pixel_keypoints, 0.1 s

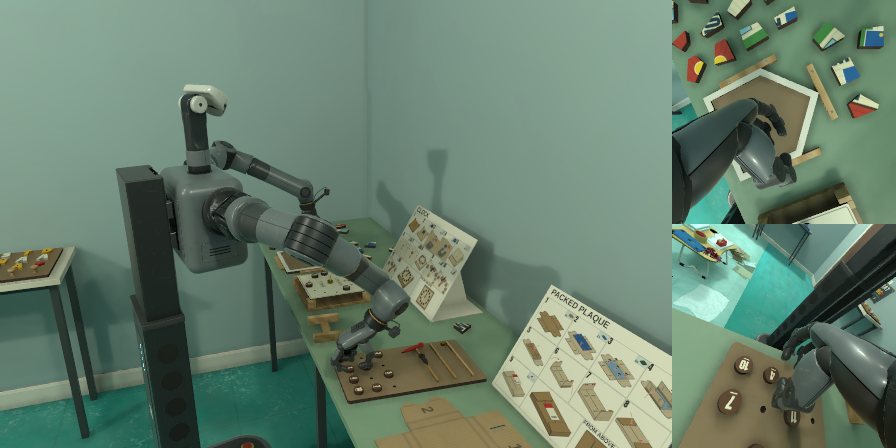R 44 382 1334, 3 94 33, -100 2 1, 15, tips 17 25 107, 26 68 109, 6 44 75, -13 40 66. L -60 63 2079, 43 85 -32, 26 -46 -85, 14, tips 17 -25 107, 26 -68 109, 6 -44 74, -13 -40 67. Base. Camera 830, -2 -95 -32

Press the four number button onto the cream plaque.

R515664505522724504509724504t500500500i500500500m500500500r500500500 L473485500486520503484523498t500500500i500501500m500500500r500500500 B500500500
